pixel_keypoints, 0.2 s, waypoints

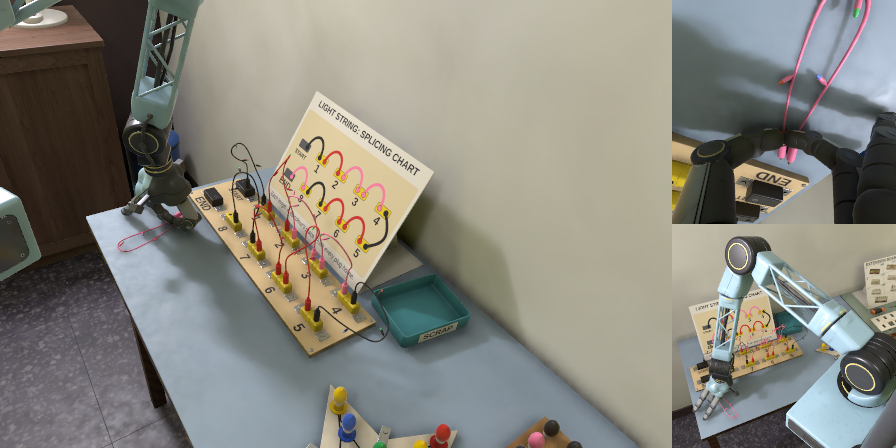R -383 -2 1171, -5 66 75, -89 -36 26, 0, tips 0 -12 157, 30 120 161, 0 8 160, -30 124 158. Base. Camera 751, 9 -79 -61

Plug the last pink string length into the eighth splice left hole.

R329446501343501501336496501t500502499i500502498m500494497r500498501 B500500500
